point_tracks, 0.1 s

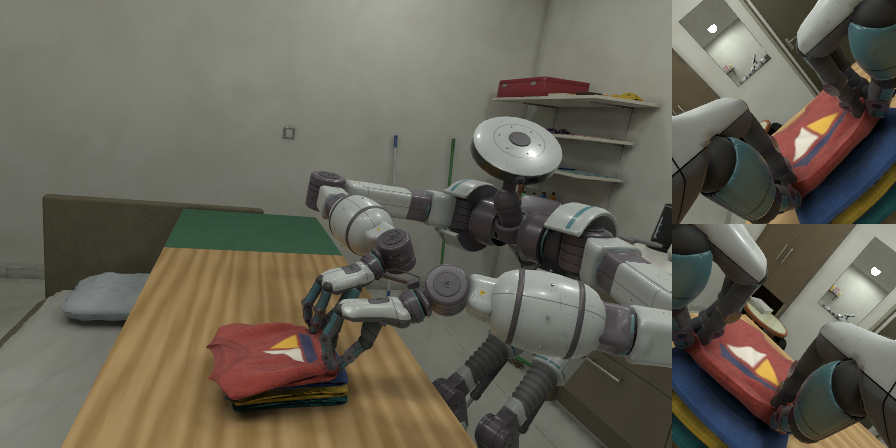R -41 224 1023, -48 87 9, -74 -35 -57, 0, tips 22 48 154, 30 67 156, 5 60 153. L -1 261 892, -48 87 9, 88 47 11, 0, tips 24 -45 154, 29 -65 155, 11 -61 155. Base. Camera 551, 11 -97 -22
0: (342.7, 277.5, 1.012)
1: (319.9, 325.2, 1.028)
2: (312.9, 323.1, 1.017)
3: (0.022, 0.048, 0.154)
4: (0.030, 0.067, 0.156)
5: (0.005, 0.060, 0.153)
10: (364.3, 304.9, 0.881)
11: (338.8, 360.4, 0.893)
12: (329.7, 355.9, 0.891)
13: (0.024, -0.045, 0.154)
14: (0.029, -0.065, 0.155)
15: (0.011, -0.061, 0.155)
base: (0.000, 0.000, 0.000)

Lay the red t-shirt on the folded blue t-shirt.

0: (347.0, 278.8, 1.016)
1: (323.1, 325.9, 1.031)
2: (316.3, 323.7, 1.020)
3: (0.026, 0.087, 0.136)
4: (0.029, 0.039, 0.143)
5: (0.006, 0.052, 0.149)
10: (368.5, 306.4, 0.884)
11: (341.7, 361.4, 0.896)
12: (332.8, 356.7, 0.894)
13: (0.026, -0.083, 0.137)
14: (0.028, -0.041, 0.143)
15: (0.007, -0.049, 0.148)
